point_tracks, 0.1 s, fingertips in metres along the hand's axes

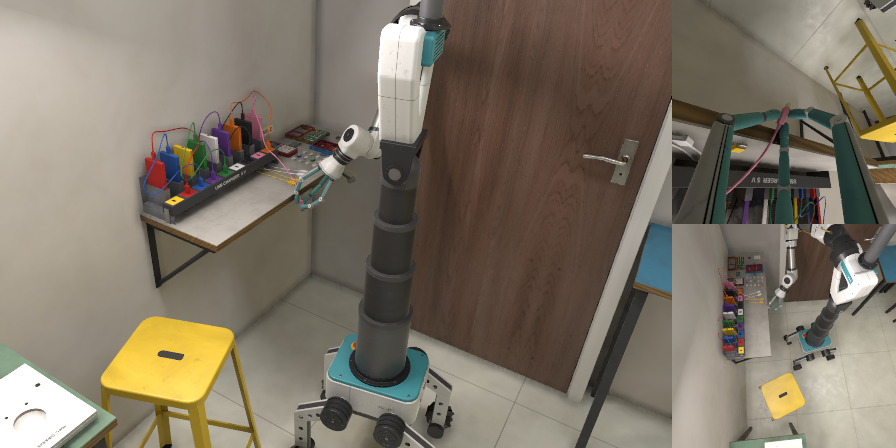R -116 -71 1934, -63 68 38, -32 22 -92, 13, tips 0 -13 200, 11 7 200, -11 7 199. Base. Camera 1737, 4 -85 -52
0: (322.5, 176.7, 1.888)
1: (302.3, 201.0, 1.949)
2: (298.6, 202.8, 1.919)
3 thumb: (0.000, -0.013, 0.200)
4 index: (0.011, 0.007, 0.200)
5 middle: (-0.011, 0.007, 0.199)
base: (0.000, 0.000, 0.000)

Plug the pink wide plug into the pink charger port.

0: (322.5, 176.7, 1.888)
1: (302.1, 201.1, 1.947)
2: (298.8, 202.7, 1.921)
3 thumb: (0.000, -0.014, 0.200)
4 index: (0.007, 0.004, 0.200)
5 middle: (-0.012, 0.007, 0.199)
